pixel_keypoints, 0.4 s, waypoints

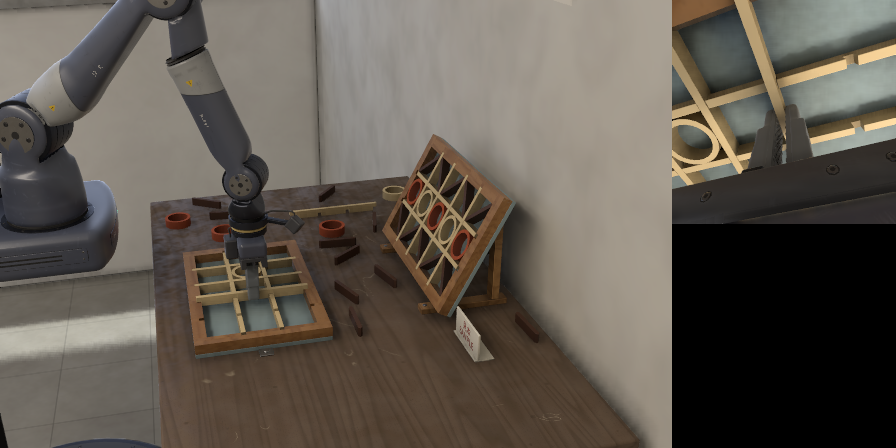R -153 123 1511, 1 91 41, 22 39 -89, 7. Base. Camera 755, -2 -91 -41

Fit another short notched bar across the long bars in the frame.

R413515502416599500418606504
